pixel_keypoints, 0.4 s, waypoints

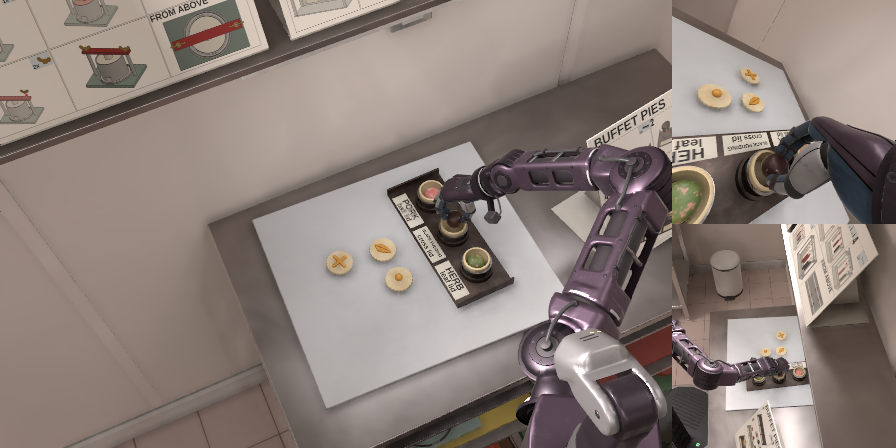R 237 -16 1549, 9 55 83, -90 -31 30, 25, tips 12 20 104, 20 58 105, 5 58 105, -9 34 52, -18 34 47. Base. Camera 1374, -9 -56 -83

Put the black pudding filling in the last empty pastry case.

R619440508624495509609488506t500504499i500498500m500497499r500500500l500500500 B500500500
